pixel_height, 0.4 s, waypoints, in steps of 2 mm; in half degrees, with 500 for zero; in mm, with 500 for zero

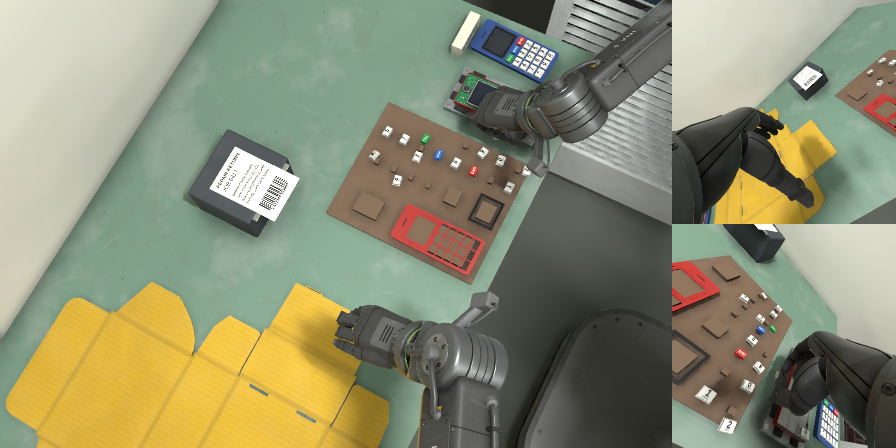R 138 1159 499, 7 100 3, -86 5 51, 0, tips 14 29 90, 15 48 92, 6 36 58, -8 34 52, -18 34 46. L -30 999 168, 0 100 0, 88 0 -48, 81, tips 13 10 103, 18 -89 104, 3 -90 105, -11 -90 102, -24 -88 86. Camera 2010, -9 95 30, 100 9 0

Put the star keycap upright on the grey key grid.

R525122416500504494499t500503499i500497498m500500500r500500500l500500500 L386336506
